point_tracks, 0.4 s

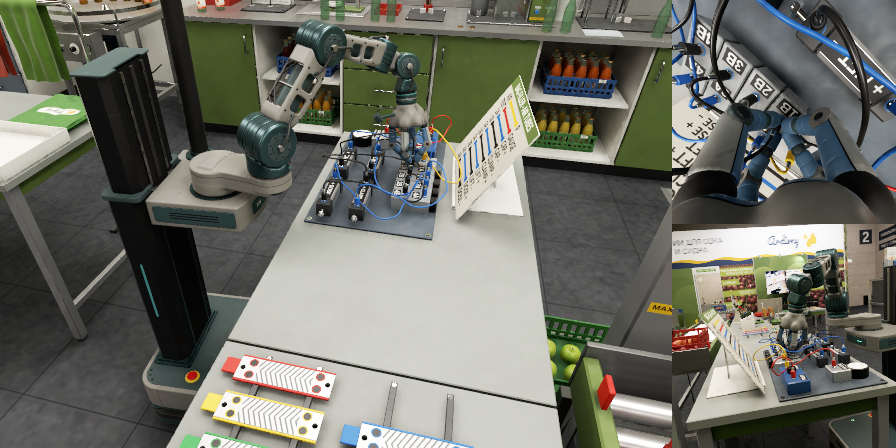R 219 -197 1393, 11 92 38, 35 -39 85, 9, tips 0 -19 156, 9 0 153, 0 10 153, -19 0 156. Base. Camera 1584, -1 -81 -59
0: (406.5, 116.0, 1.347)
1: (407.7, 158.0, 1.380)
2: (409.8, 155.3, 1.405)
3: (0.000, -0.019, 0.156)
4: (0.009, 0.000, 0.153)
5: (0.000, 0.010, 0.153)
6: (-0.019, 0.000, 0.156)
base: (0.000, 0.000, 0.000)

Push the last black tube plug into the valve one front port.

0: (406.2, 120.1, 1.353)
1: (407.6, 161.4, 1.390)
2: (409.0, 159.4, 1.407)
3: (0.000, 0.002, 0.145)
4: (-0.015, 0.000, 0.137)
5: (0.000, -0.013, 0.137)
6: (0.012, 0.000, 0.136)
